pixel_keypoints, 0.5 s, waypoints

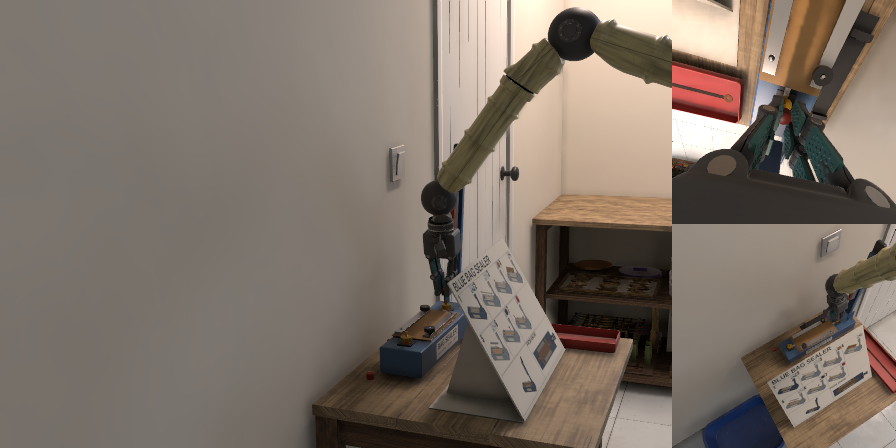R 271 155 2055, 10 94 31, -89 -5 45, 13. Base. Camera 691, -3 -98 -19

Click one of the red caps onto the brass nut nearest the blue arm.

R604531501612598502603597500 B500500500
